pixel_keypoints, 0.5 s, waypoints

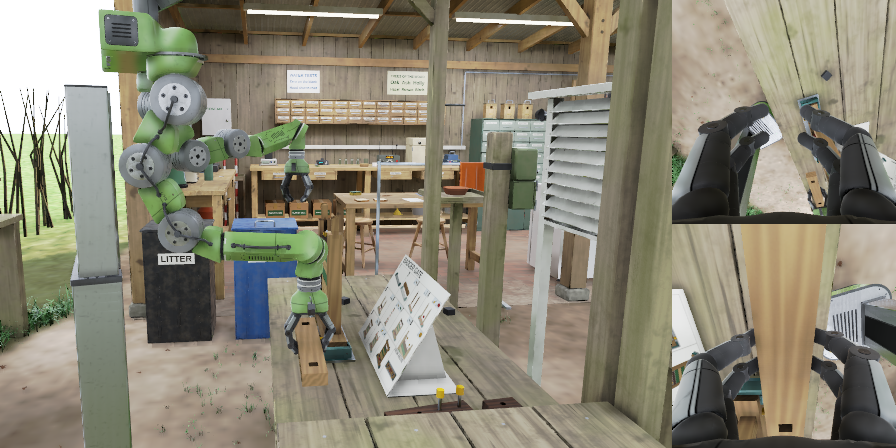R -67 308 1361, 0 98 18, -99 2 -14, 50, tips 19 -32 145, 18 34 146, -18 34 146, -18 -33 145. L -148 -97 2033, 0 100 10, 98 2 -20, 34, tips 18 25 147, 18 -25 147, -18 -25 147, -18 25 146. Base. Camera 1364, 1 -98 -18

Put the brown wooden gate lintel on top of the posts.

R462520584472582582453583584t499547473i500436455m500436456r500562457 L460413499469461499452460500t500500500i500500499m500500500r500500500 B500500500
